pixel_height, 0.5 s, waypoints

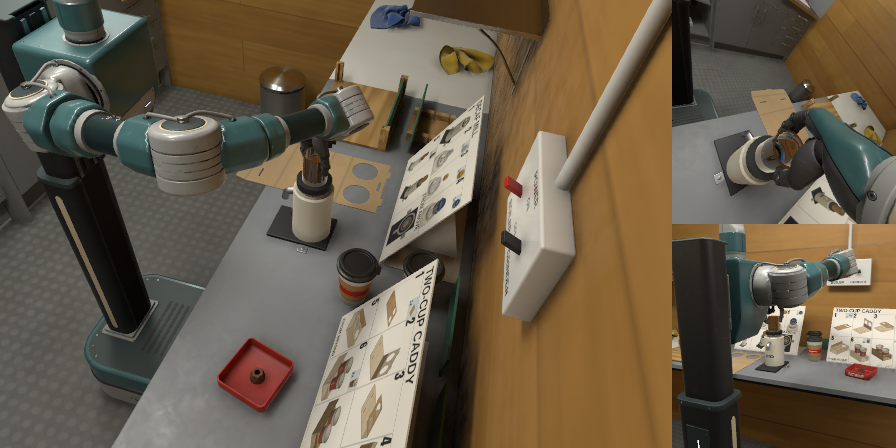R 10 687 847, -1 100 -1, -39 0 92, 53, tips 6 12 123, 26 79 125, 7 81 125, -11 43 56, -22 42 51. Base. Camera 912, 6 72 69, 100 -8 0

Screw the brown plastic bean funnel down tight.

R312141278500501500528t507486501i499517500m500517500r501497505l500499503 B500500500
